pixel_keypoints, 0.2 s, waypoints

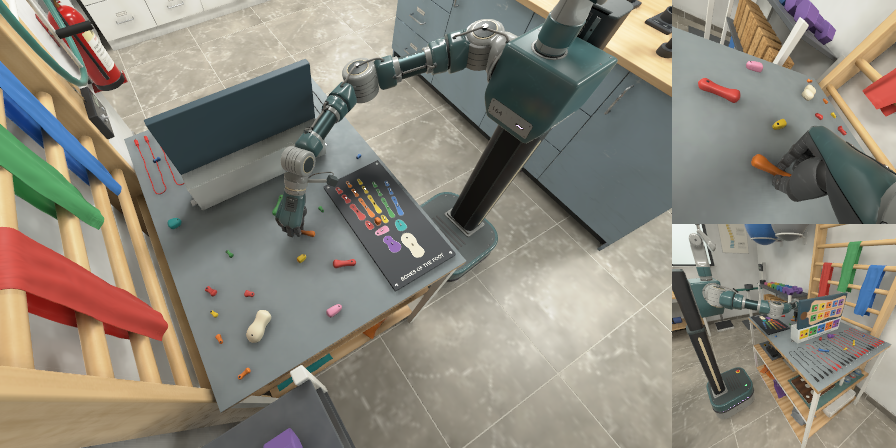R -111 19 994, 3 49 87, -28 84 -47, 0, tips 15 35 125, 16 57 127, 7 44 74, -10 40 66, -21 39 60. Base. Camera 1692, -2 -48 -88

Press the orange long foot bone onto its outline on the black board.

R457477500463505499462509503t501510496i502489495m500500497r500500497l500500498 B500500500
